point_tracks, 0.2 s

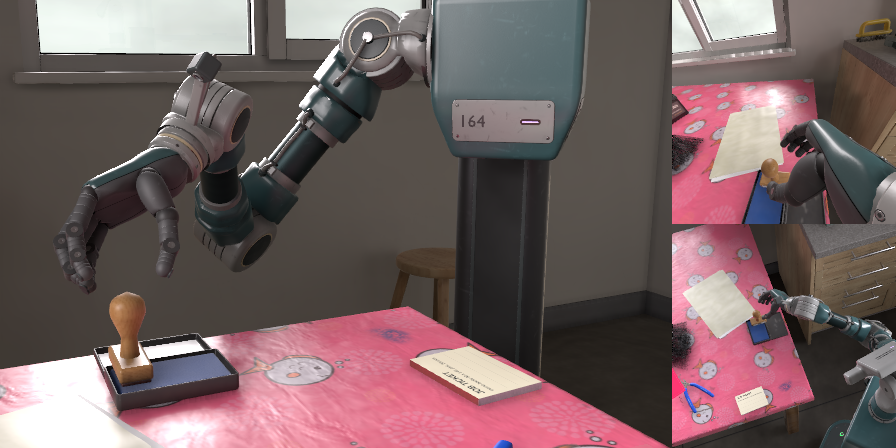R -195 39 705, 20 85 -49, -96 6 -28, 55, tips 15 13 125, 21 83 126, 4 84 125, -12 82 122, -27 83 110. Camera 289, 0 -98 -20
0: (117.6, 161.3, 0.764)
1: (166.6, 262.4, 0.716)
2: (82.8, 268.6, 0.694)
3: (0.015, 0.013, 0.125)
4: (0.021, 0.083, 0.126)
5: (0.004, 0.084, 0.125)
6: (-0.012, 0.082, 0.122)
7: (-0.027, 0.083, 0.110)

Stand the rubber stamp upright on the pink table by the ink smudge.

0: (120.0, 184.4, 0.751)
1: (165.7, 289.3, 0.701)
2: (89.0, 295.7, 0.682)
3: (0.015, 0.017, 0.125)
4: (0.021, 0.078, 0.126)
5: (0.004, 0.079, 0.125)
6: (-0.012, 0.077, 0.122)
7: (-0.027, 0.082, 0.109)
